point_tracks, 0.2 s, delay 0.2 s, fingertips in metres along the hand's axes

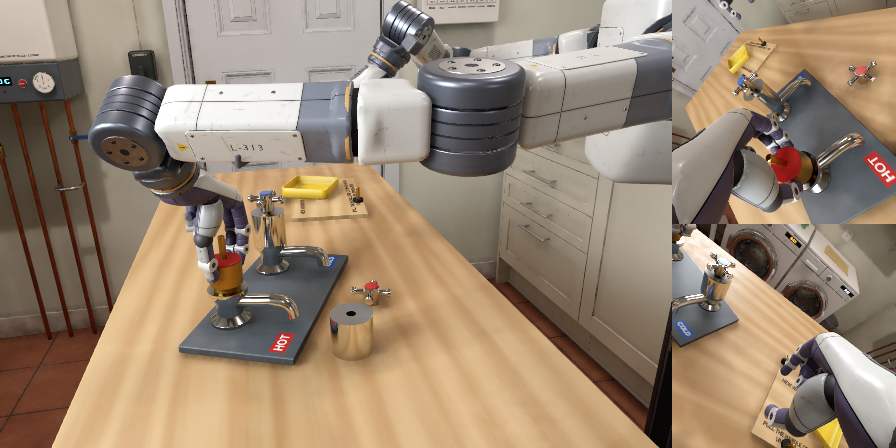R 35 -154 970, 4 94 35, -99 8 -11, 25, tips 15 19 124, 15 75 126, 7 44 74, -10 40 66, -21 40 59. L -143 50 666, 4 94 35, -30 35 -89, 34, tips 15 -19 124, 24 -69 125, 6 -68 125, -10 -40 62, -21 -40 56. Base. Camera 368, -4 -94 -35
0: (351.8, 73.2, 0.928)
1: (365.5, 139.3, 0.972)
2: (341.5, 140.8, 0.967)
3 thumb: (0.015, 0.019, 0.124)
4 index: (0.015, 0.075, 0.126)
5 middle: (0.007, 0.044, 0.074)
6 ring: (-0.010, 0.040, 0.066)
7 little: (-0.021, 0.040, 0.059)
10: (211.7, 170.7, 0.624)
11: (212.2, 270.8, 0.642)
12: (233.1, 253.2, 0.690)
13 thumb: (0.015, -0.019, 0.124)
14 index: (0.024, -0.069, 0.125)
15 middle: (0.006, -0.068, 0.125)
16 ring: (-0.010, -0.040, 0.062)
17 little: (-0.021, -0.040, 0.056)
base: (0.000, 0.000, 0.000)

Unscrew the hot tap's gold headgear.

0: (351.9, 73.2, 0.927)
1: (365.7, 139.2, 0.971)
2: (341.5, 140.8, 0.967)
7 little: (-0.022, 0.040, 0.059)
10: (211.5, 170.7, 0.623)
11: (226.4, 267.9, 0.647)
12: (219.1, 256.8, 0.681)
13 thumb: (0.019, -0.055, 0.112)
14 index: (0.022, -0.052, 0.120)
15 middle: (0.006, -0.051, 0.118)
16 ring: (-0.010, -0.040, 0.058)
17 little: (-0.021, -0.040, 0.052)
